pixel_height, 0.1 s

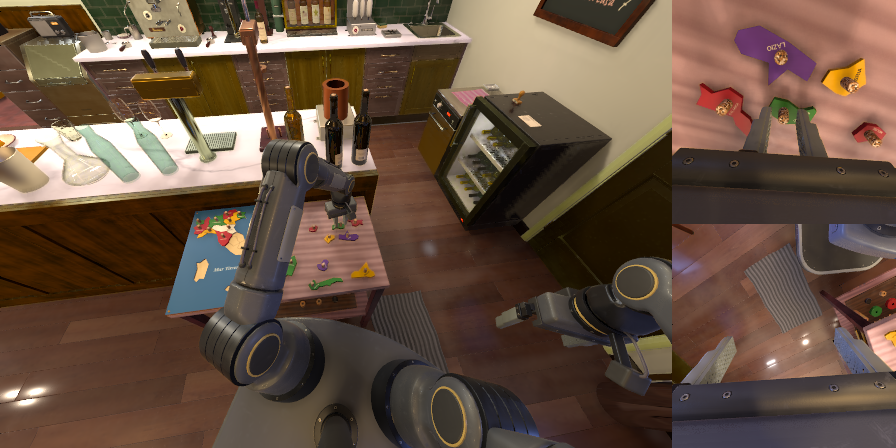R 390 479 88, 0 100 0, -96 0 28, 110. L 18 738 543, 0 100 0, -95 0 -32, 27. Base. Camera 766, 0 81 59, 100 0 0

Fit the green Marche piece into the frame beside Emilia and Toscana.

R534330287500500500500 L340222028500500500480 B500500500
